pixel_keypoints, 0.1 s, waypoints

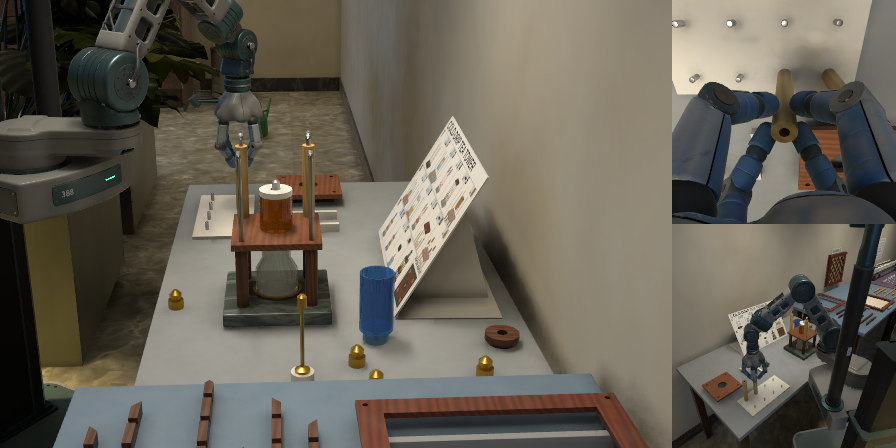R -220 -149 2123, -1 94 35, 67 -25 70, 21, tips 0 -19 158, 20 0 158, 0 20 158, -21 0 158. Base. Camera 1459, 0 -94 -35

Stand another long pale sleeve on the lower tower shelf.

R402330501398408502409404500t500501500i496500500m500499500r504500500 B500500500
